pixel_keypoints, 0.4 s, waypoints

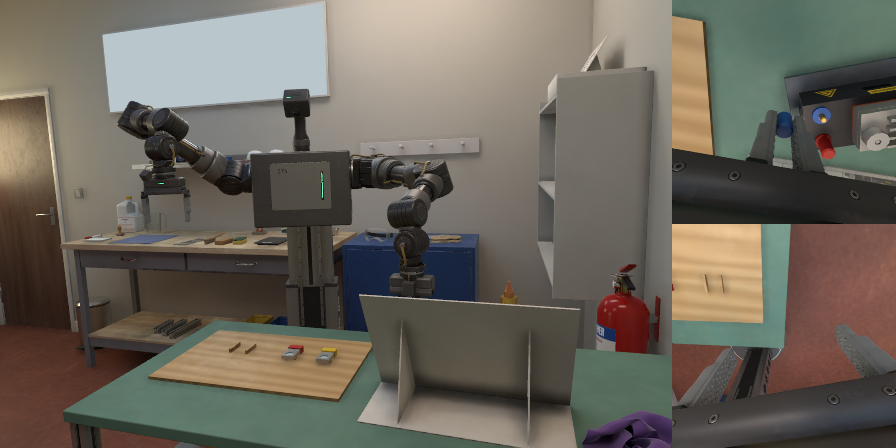R -502 -16 1486, 4 99 14, -100 3 5, 110. L 204 255 1329, 3 99 14, 93 2 -38, 17. Base. Camera 557, -4 -99 -14

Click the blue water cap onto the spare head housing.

R329430500 L592580489597646491589645486 B500500500
